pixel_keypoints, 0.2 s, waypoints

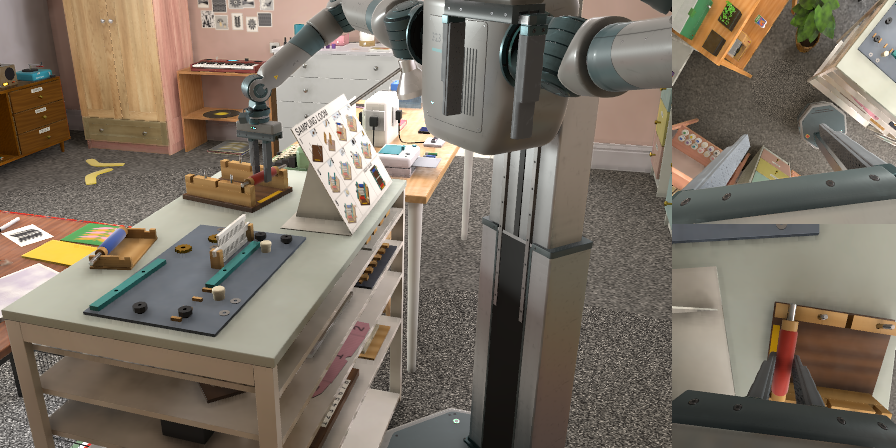R -216 -139 1988, 2 93 38, -87 -17 47, 29. L 187 -136 852, 2 92 38, -45 -33 83, 128. Base. Camera 698, -2 -92 -38

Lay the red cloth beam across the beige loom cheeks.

R423373501429432505423431498 L653190500 B500500500
